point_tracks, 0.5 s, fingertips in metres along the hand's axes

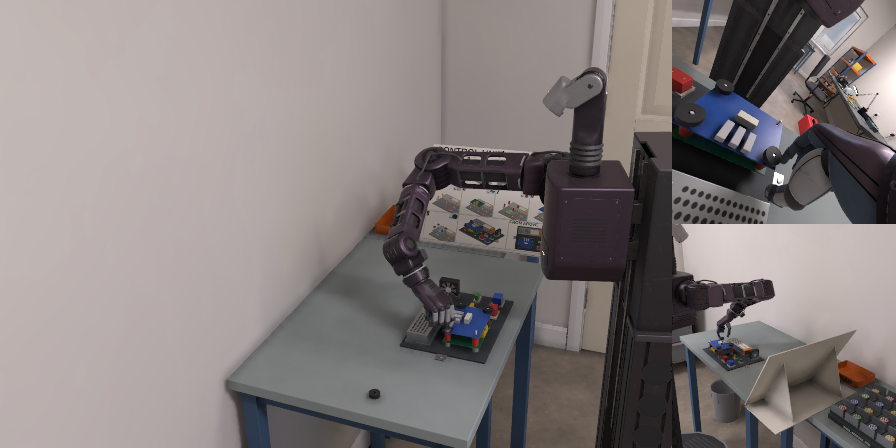R 238 235 1714, 6 91 41, 76 23 -61, 17, tips 13 19 105, 13 61 106, 6 37 62, -8 34 55, -18 33 50. Base. Camera 992, -5 -91 -41
0: (438.1, 278.9, 1.664)
1: (431.2, 322.0, 1.725)
2: (444.9, 327.0, 1.702)
3 thumb: (0.013, 0.019, 0.105)
4 index: (0.013, 0.061, 0.106)
5 middle: (0.006, 0.037, 0.062)
6 ring: (-0.008, 0.034, 0.055)
7 little: (-0.018, 0.033, 0.050)
base: (0.000, 0.000, 0.000)

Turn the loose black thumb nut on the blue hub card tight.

0: (452.9, 279.3, 1.660)
1: (445.5, 322.6, 1.721)
2: (459.1, 327.5, 1.698)
3 thumb: (0.013, 0.019, 0.104)
4 index: (0.013, 0.059, 0.105)
6 ring: (-0.008, 0.033, 0.055)
7 little: (-0.017, 0.033, 0.049)
